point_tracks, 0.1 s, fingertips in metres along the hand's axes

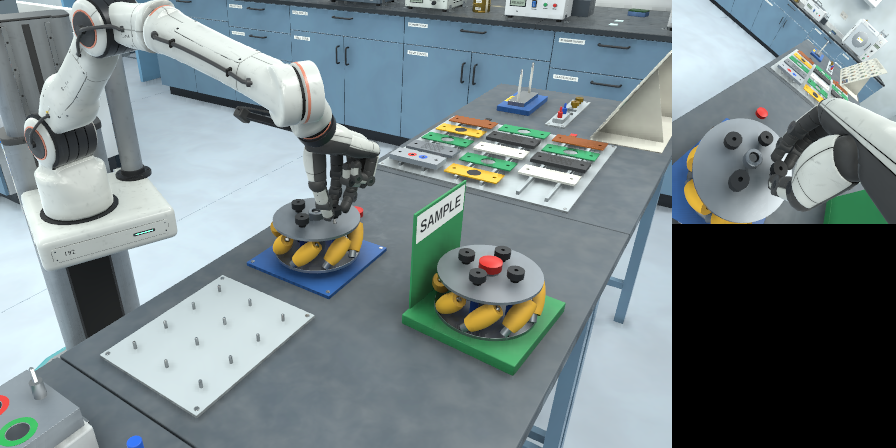R -3 -34 1076, 3 85 52, 50 -46 73, 17, tips 21 46 176, 34 84 178, 8 84 178, -14 60 80, -31 59 72. Camera 616, -2 -87 -48
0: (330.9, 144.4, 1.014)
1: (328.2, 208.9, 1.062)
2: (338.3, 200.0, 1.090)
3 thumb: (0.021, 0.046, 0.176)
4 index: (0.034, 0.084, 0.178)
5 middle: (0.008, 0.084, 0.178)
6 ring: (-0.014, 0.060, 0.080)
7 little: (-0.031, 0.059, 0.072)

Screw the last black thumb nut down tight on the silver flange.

0: (330.5, 146.1, 1.016)
1: (329.9, 208.6, 1.070)
2: (336.0, 203.2, 1.086)
3 thumb: (0.022, 0.059, 0.172)
4 index: (0.033, 0.078, 0.176)
5 middle: (0.008, 0.078, 0.175)
6 ring: (-0.015, 0.060, 0.080)
